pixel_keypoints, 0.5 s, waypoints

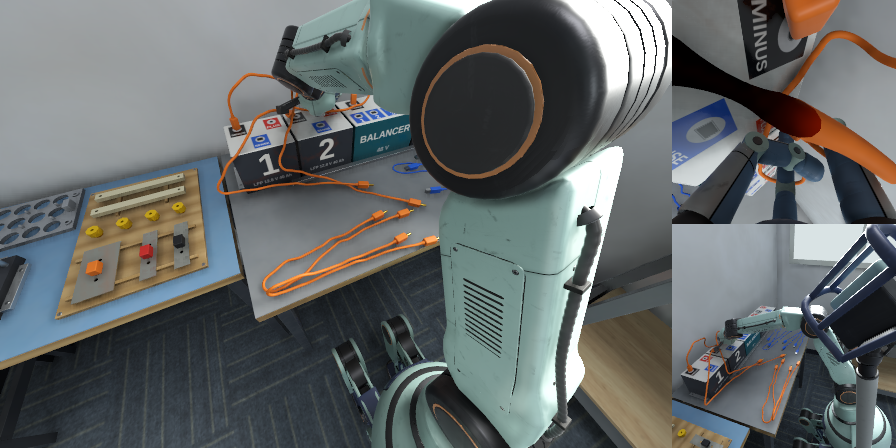R -30 -326 616, 13 -23 96, 11 -96 -25, 22, tips 0 29 102, 12 0 147, -13 10 150. Base. Camera 448, 0 -59 -81

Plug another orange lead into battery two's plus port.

R479302508487341509490308504t500500500i509505499m490506499 B500500500
